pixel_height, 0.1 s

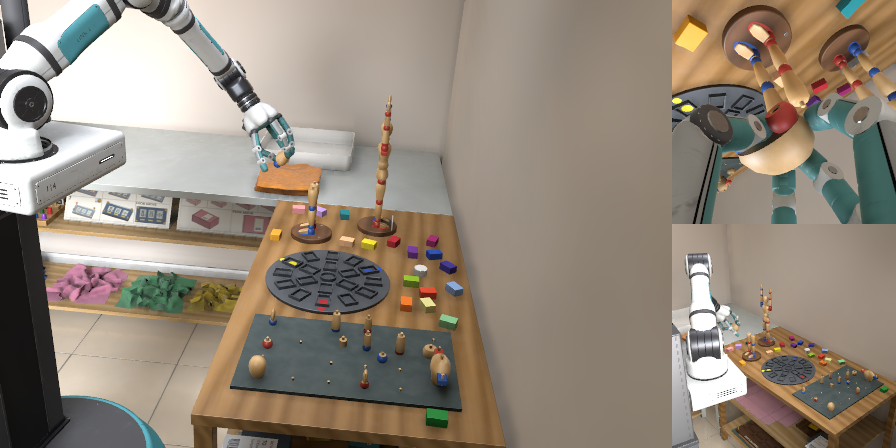R -105 564 1679, 61 76 -21, 73 -65 -22, 25, tips 0 -26 147, 34 -11 148, 10 14 150, -11 15 149, -86 -28 146. Base. Camera 790, 3 41 91, 100 -6 0

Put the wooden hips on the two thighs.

R283153224496500485485t500504499i493501498m500497499r502498499l500500500 B500500500
